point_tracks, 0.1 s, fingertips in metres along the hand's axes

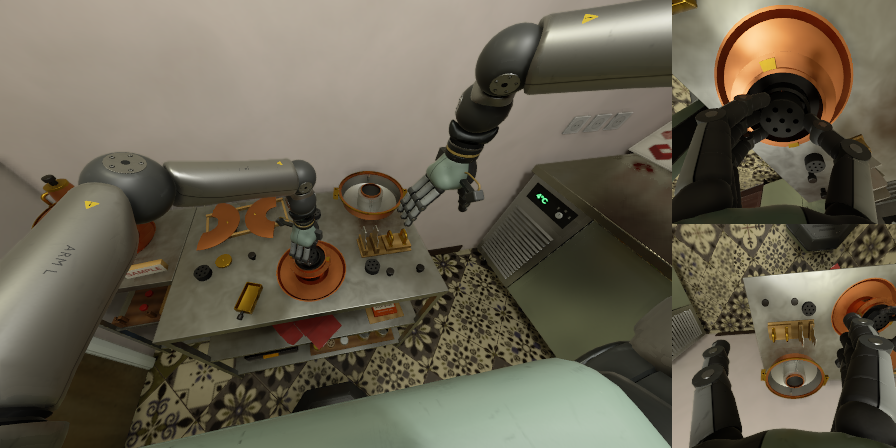R 235 -34 535, 0 66 75, -99 13 -11, 126, tips 0 -75 145, 23 74 147, 0 74 147, -23 74 147. L -90 93 740, -1 66 75, 44 -67 60, 46, tips 0 31 145, 23 -24 146, 0 -34 147, -23 -25 146. Base. Head -10 48. Camera 729, 0 -66 -75
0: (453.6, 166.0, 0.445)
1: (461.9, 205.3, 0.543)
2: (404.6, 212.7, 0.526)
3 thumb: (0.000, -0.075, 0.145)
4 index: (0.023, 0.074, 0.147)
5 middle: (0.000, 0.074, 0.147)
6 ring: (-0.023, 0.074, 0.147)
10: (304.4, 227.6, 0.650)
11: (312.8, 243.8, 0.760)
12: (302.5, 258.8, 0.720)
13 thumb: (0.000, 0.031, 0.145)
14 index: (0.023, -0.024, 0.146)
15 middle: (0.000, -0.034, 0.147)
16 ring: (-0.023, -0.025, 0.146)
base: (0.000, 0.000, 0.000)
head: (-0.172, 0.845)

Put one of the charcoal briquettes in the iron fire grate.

0: (453.6, 166.1, 0.444)
1: (461.9, 205.3, 0.542)
2: (404.6, 212.7, 0.526)
10: (304.7, 228.4, 0.653)
11: (312.0, 245.9, 0.759)
12: (304.0, 257.6, 0.728)
13 thumb: (0.000, 0.019, 0.142)
14 index: (0.023, -0.022, 0.145)
15 middle: (0.000, -0.019, 0.145)
16 ring: (-0.023, -0.022, 0.145)
